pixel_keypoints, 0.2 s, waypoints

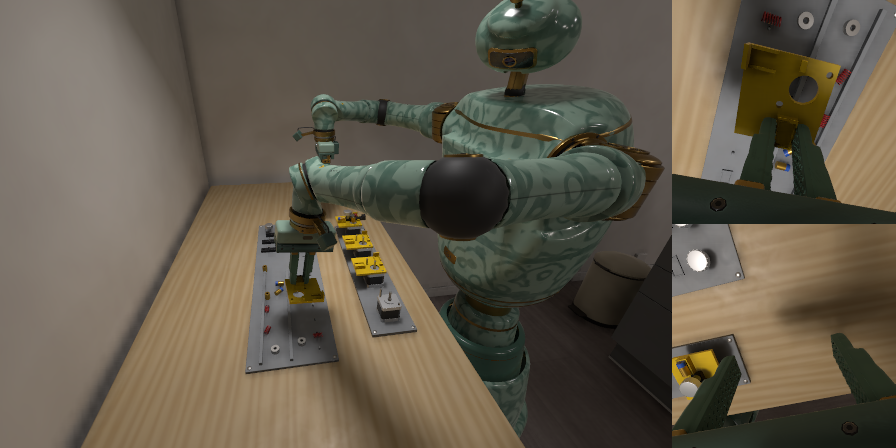R -38 -159 1049, -1 88 47, -17 -46 87, 78. L -76 110 652, -16 89 43, -95 -1 -32, 16. Base. Camera 495, 1 -88 -47

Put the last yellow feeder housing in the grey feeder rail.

R487374500 L486496493476578487487573494 B500500500
